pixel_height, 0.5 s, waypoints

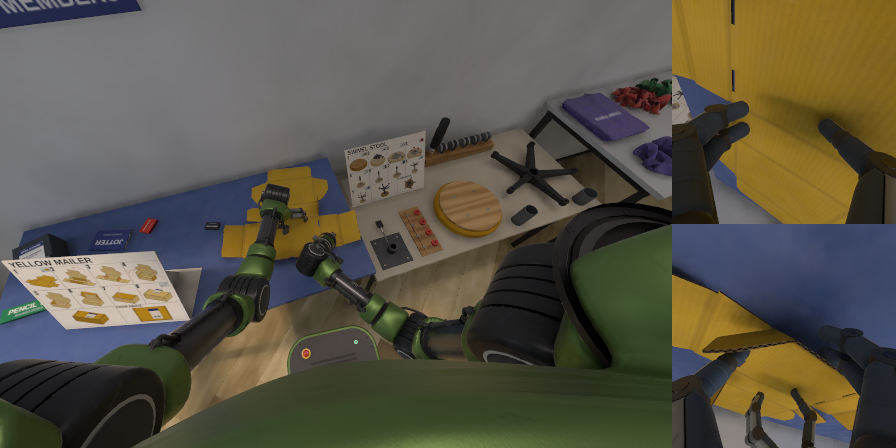R -54 848 367, -13 95 28, -62 15 -77, 69, tips 0 -43 144, 12 42 145, -12 43 144. L -169 867 496, 38 90 24, -86 43 -26, 69, tips 0 44 143, 12 -42 144, -12 -42 144. Base. Camera 903, 0 87 49, 100 0 0

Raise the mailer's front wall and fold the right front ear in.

R321241065480539517499t500501499i500500500m500499500 L296224021500500495506t500507502i500500500m500500500 B500500500
